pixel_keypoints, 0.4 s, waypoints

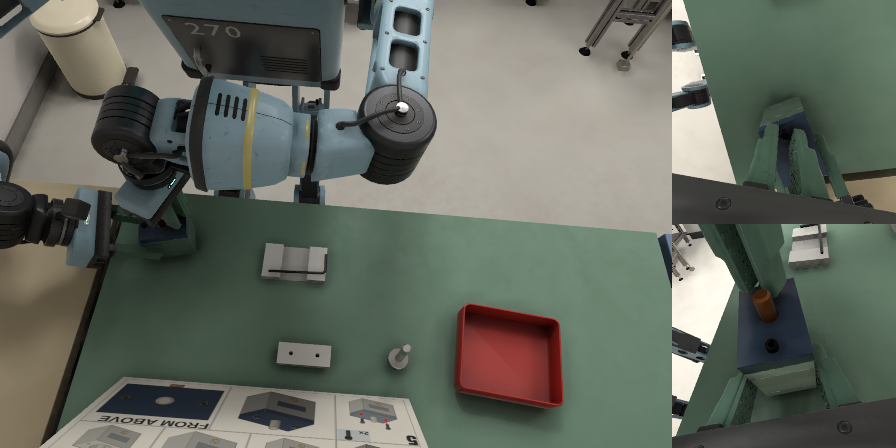R -295 21 772, 78 16 61, 17 88 -45, 48. L -244 -13 727, -4 47 88, -41 79 -45, 13. Base. Camera 740, 5 -46 -89

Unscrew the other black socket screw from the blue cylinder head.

R237501500319495497319542503 L313404466326478478348472465
